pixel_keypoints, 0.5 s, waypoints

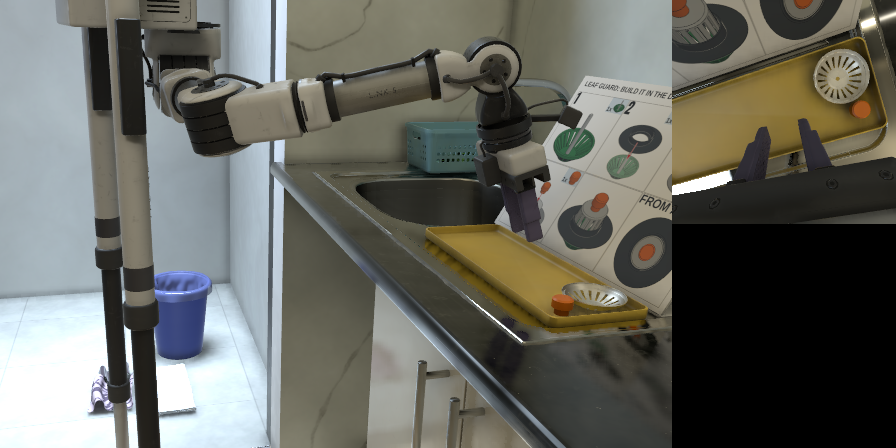R 256 4 947, 28 90 33, 20 28 -94, 34. Base. Camera 1196, 4 -96 -28

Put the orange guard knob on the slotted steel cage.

R699403376707532385730552378 B500500500
